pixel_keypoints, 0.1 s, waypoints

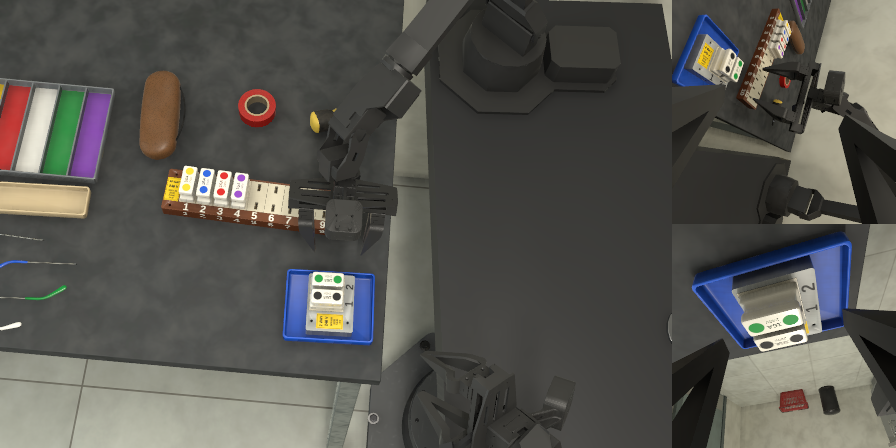R 3 34 1297, -7 78 62, 100 7 3, 66. L 112 182 1060, -62 -47 63, 0 -80 -59, 66. Camera 1304, 4 -40 -92

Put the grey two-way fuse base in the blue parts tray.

R540353482496457478556468480 L667819500594690501591761499
